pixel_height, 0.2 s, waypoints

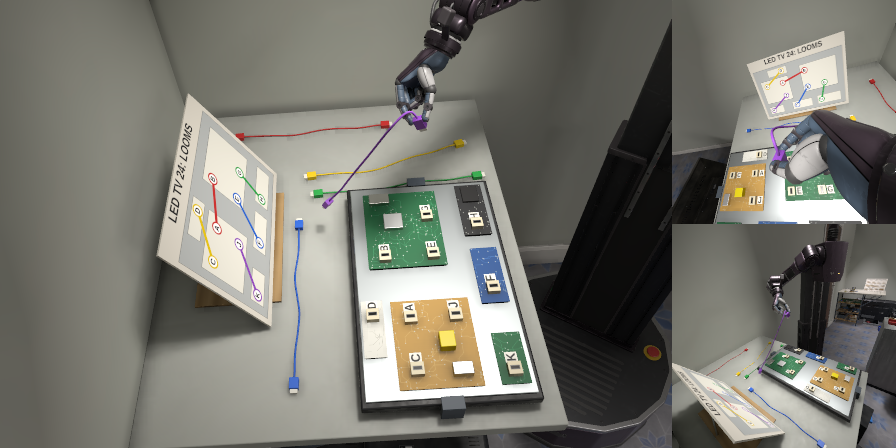R 100 678 773, 7 57 -82, -89 41 21, 5, tips 13 28 104, 13 52 105, 5 38 52, -9 36 47, -18 35 42. Base. Camera 1040, -5 78 63, 100 6 0

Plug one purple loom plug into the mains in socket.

R417150319508508495495t502521492i503480492r500500500l501499501 B500500500
